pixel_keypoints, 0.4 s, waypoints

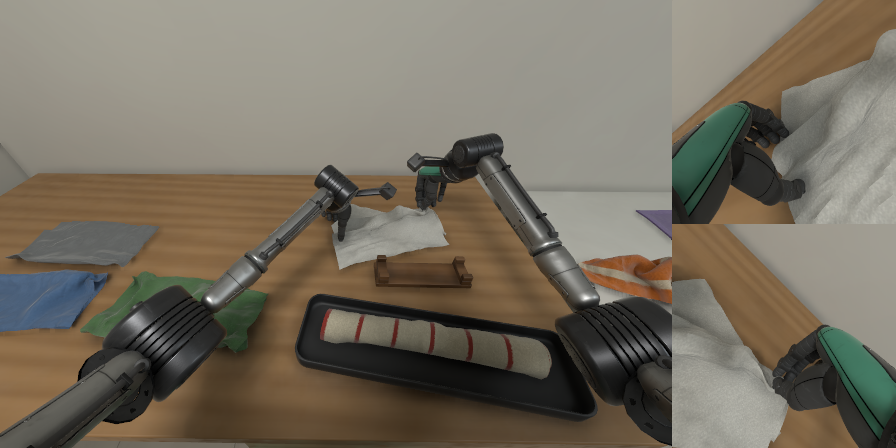R 220 -49 682, 0 76 65, -13 -65 75, 0, tips 16 43 123, 21 55 126, 4 53 125, -13 48 122, -27 50 109. L 11 7 698, 0 74 67, 4 67 -74, 56, tips 15 -11 125, 21 -82 126, 4 -82 126, -12 -83 122, -28 -85 109. Base. Head 0 35. Camera 1336, 0 -76 -65

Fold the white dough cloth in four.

R597406501588474496583465505t502518492i499488495m500494497r500501500l500501500 L504447504504518508503491500t502500500i500500500m500500500r500500500l500500500 B500500500 E500500
